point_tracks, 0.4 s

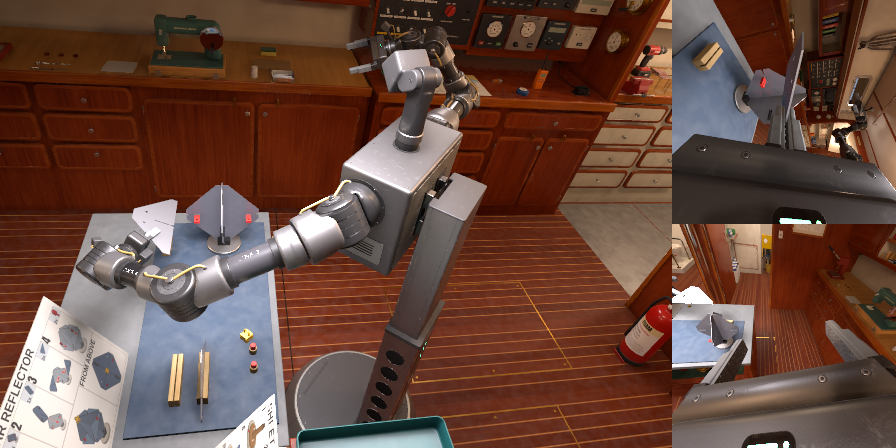R 54 -576 1618, -97 17 16, -7 -87 48, 110. L -517 26 1327, 25 -43 87, 54 -68 -49, 1. Base. Camera 2018, 13 -75 -64
0: (384.8, 49.3, 1.599)
1: (352.4, 70.6, 1.586)
2: (349.0, 44.4, 1.649)
10: (127.1, 252.8, 1.223)
11: (155.0, 229.7, 1.322)
12: (152.4, 234.8, 1.333)
base: (0.000, 0.000, 0.000)

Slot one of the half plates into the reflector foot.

0: (384.9, 49.3, 1.598)
1: (352.5, 70.5, 1.586)
2: (349.1, 44.3, 1.649)
10: (142.5, 233.5, 1.310)
11: (167.6, 209.4, 1.400)
12: (167.0, 214.4, 1.412)
